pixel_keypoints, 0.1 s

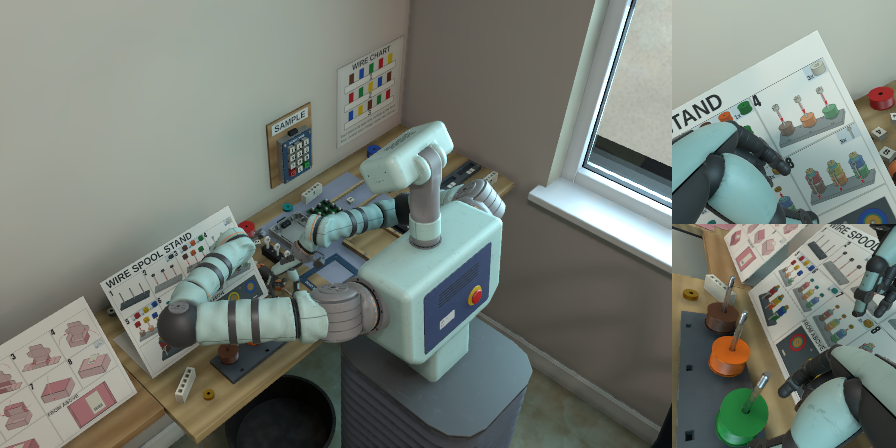R -138 183 1804, 0 91 41, -100 0 -1, 28, tips 13 11 105, 13 67 105, 5 36 62. L -273 100 1778, 17 54 83, 82 39 -42, 24, tips 12 -14 105, 13 -65 106, 5 -36 62. Base. Camera 1441, 0 -74 -67

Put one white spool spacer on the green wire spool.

R458525514465587513450585515t500503500i500496500m500501500 L379521500399561501388552499t500500500m500500500 B500500500
